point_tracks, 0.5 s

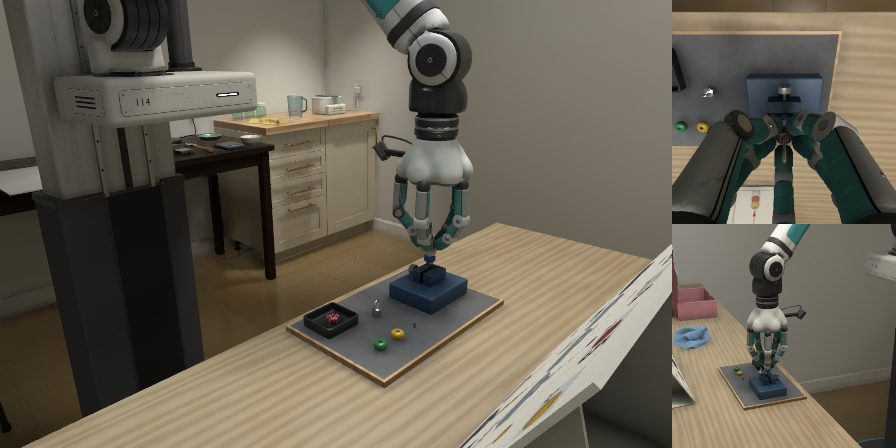R 141 20 735, 1 94 33, 99 4 -16, 16, tips 0 -16 147, 15 -4 148, 9 13 147, -10 13 146, -15 -5 147. Camera 368, -2 -94 -33
0: (433.8, 156.8, 0.696)
1: (417.2, 236.0, 0.738)
2: (442.1, 237.2, 0.732)
3: (0.000, -0.016, 0.147)
4: (0.015, -0.004, 0.148)
5: (0.009, 0.013, 0.147)
6: (-0.010, 0.013, 0.146)
7: (-0.015, -0.005, 0.147)

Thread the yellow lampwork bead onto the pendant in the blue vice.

0: (434.3, 125.6, 0.676)
1: (413.3, 208.6, 0.720)
2: (446.7, 209.8, 0.712)
3: (0.000, -0.022, 0.146)
4: (0.021, -0.006, 0.147)
5: (0.013, 0.018, 0.146)
6: (-0.013, 0.018, 0.147)
7: (-0.020, -0.006, 0.147)
